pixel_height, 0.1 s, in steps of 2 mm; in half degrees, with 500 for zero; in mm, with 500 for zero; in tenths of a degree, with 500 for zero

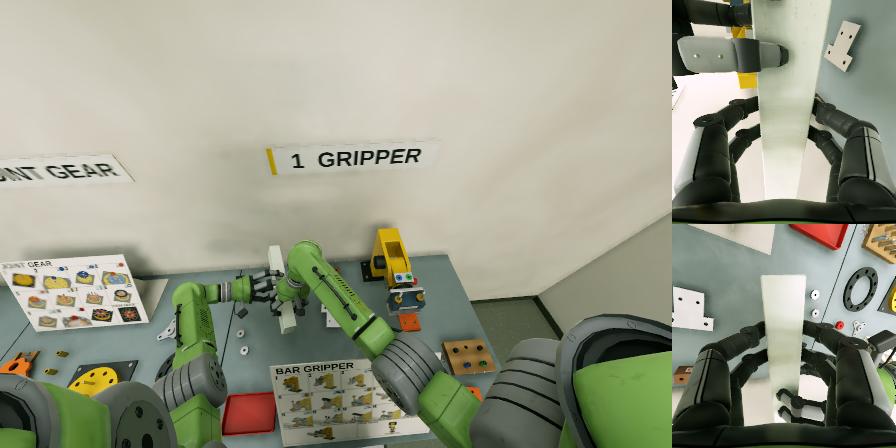R -157 707 272, -33 94 -12, -88 -35 -32, 30, tips 18 -22 146, 18 23 146, -18 23 146, -18 -23 145. L -191 718 349, 89 34 32, -32 94 -11, 44, tips 18 31 146, 18 -29 146, -18 -30 146, -18 31 146. Base. Camera 1684, 0 76 66, 100 0 0

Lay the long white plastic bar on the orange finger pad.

R285305488500500500485t500532484i500456475m500456475r500542477 L279283484499499500485t500480494i500526492m500528490r500472490 B500500500
